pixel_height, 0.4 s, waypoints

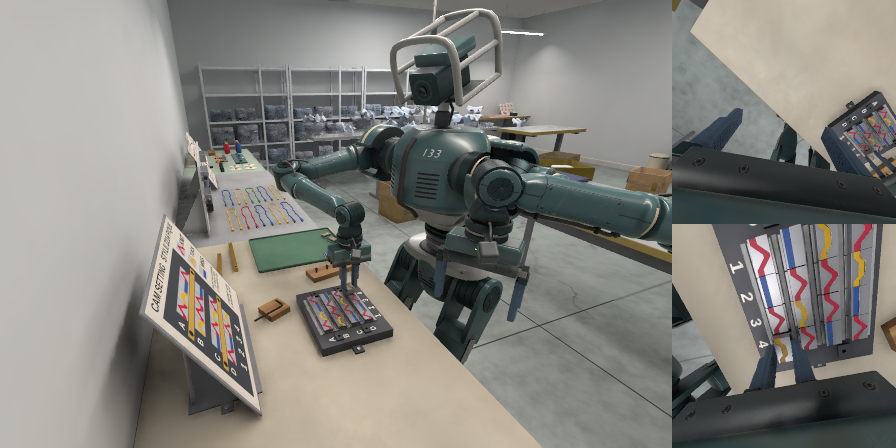R 34 510 798, 0 100 -1, -93 0 -37, 21. L 237 341 481, 0 100 0, -82 0 57, 110. Base. Camera 574, 0 38 92, 100 0 0

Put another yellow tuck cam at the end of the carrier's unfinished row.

R348284058500500500491 L473299232 B500500500
